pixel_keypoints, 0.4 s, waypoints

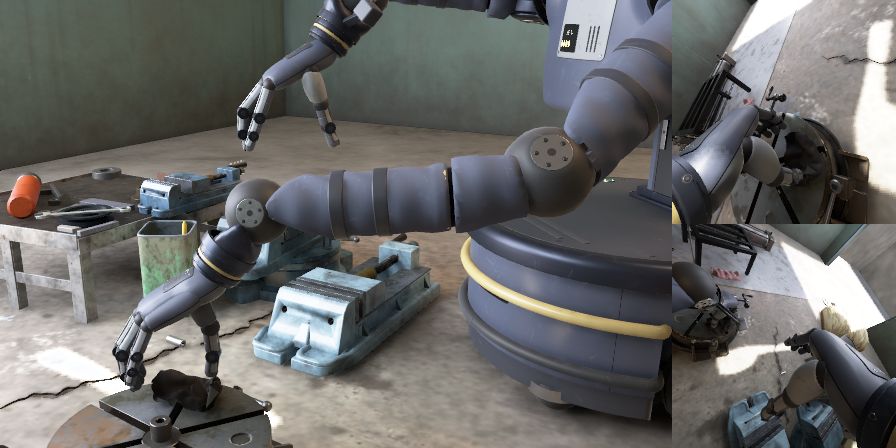R -62 -116 937, 0 96 29, -98 6 -20, 96, tips 15 -12 123, 21 106 124, 4 106 125, -13 107 122, -28 104 102. L -191 172 805, 0 96 29, 99 -4 12, 68, tips 15 -5 125, 21 -89 125, 4 -89 125, -13 -89 122, -27 -91 108. Camera 553, 0 -96 -29

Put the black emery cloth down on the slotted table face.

R453241500 L334502479391644482291653478t500518498i500483499m500482500r500482500l499486494
